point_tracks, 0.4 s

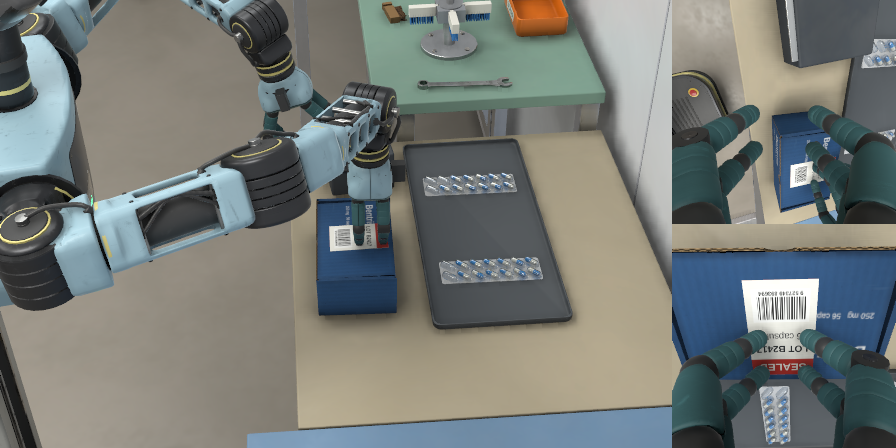R 53 6 1695, 3 78 63, -1 -63 78, 26, tips 18 -21 131, 19 21 131, -19 21 131, -19 -21 131. L -50 -134 1773, 29 75 59, 96 -24 -18, 40, tips 19 28 131, 19 -28 131, -19 -28 131, -19 28 131. Base. Camera 1961, -3 -78 -63
0: (368.4, 163.9, 1.619)
1: (370.0, 236.4, 1.677)
2: (368.9, 217.4, 1.713)
3: (0.018, -0.021, 0.131)
4: (0.019, 0.021, 0.131)
5: (-0.019, 0.021, 0.131)
6: (-0.019, -0.021, 0.131)
10: (279.9, 78.7, 1.702)
11: (321.6, 135.6, 1.768)
12: (286.4, 144.8, 1.778)
13: (0.019, 0.028, 0.131)
14: (0.019, -0.028, 0.131)
15: (-0.019, -0.028, 0.131)
16: (-0.019, 0.028, 0.131)
base: (0.000, 0.000, 0.000)

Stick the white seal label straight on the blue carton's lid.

0: (359.0, 161.7, 1.617)
1: (360.9, 234.4, 1.675)
2: (359.9, 215.5, 1.710)
4: (0.019, 0.020, 0.131)
5: (-0.019, 0.020, 0.131)
10: (280.3, 79.1, 1.702)
11: (322.1, 135.8, 1.768)
12: (286.9, 145.1, 1.779)
16: (-0.019, 0.028, 0.132)
